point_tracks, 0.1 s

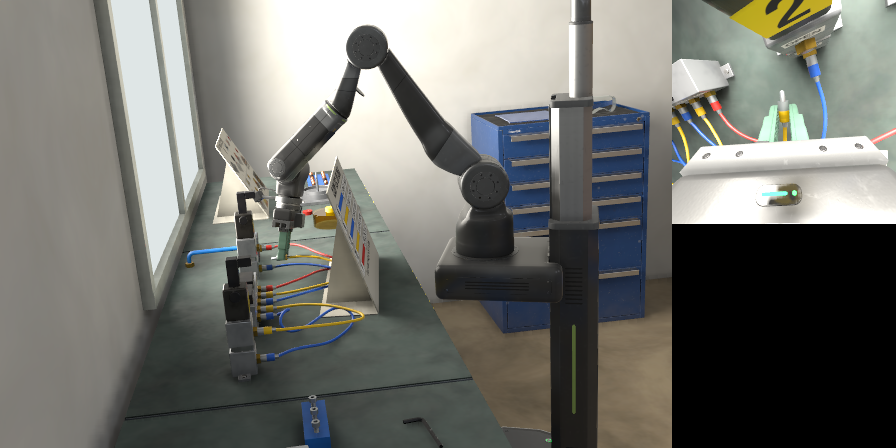R -138 81 2013, -11 99 6, 19 -4 98, 14. Base. Camera 678, -8 -96 -27
0: (286.9, 208.2, 2.006)
1: (280.2, 254.6, 1.996)
2: (283.6, 253.6, 2.030)
base: (0.000, 0.000, 0.000)

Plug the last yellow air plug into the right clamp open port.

0: (289.0, 201.0, 2.046)
1: (281.7, 245.3, 2.020)
2: (283.0, 246.2, 2.039)
